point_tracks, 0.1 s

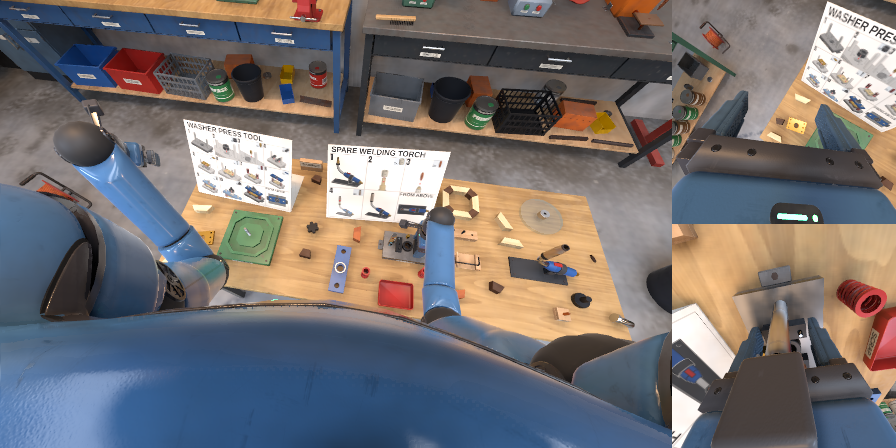R 307 83 939, -1 44 90, -16 89 -43, 65. L -516 -162 629, -40 -12 91, 92 -7 39, 94. Base. Camera 923, 0 -44 -90
0: (427.4, 232.3, 0.831)
1: (416.9, 235.0, 0.957)
2: (416.4, 255.8, 0.920)
10: (110.6, 152.3, 0.520)
11: (157.6, 159.6, 0.652)
12: (101.6, 158.3, 0.607)
base: (0.000, 0.000, 0.000)

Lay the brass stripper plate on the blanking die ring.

0: (427.7, 232.4, 0.829)
1: (417.0, 234.9, 0.955)
2: (416.5, 255.8, 0.919)
10: (111.4, 153.3, 0.522)
11: (158.3, 160.9, 0.654)
12: (102.5, 158.9, 0.609)
